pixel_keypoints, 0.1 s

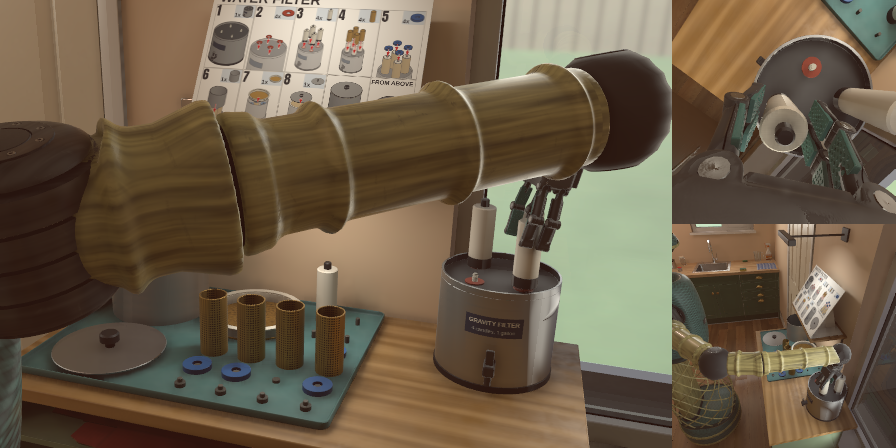R 326 16 1183, -25 93 27, -14 -31 94, 53. Base. Camera 631, 3 -95 -30

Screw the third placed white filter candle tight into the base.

R706409501709523503677504495 B500500500
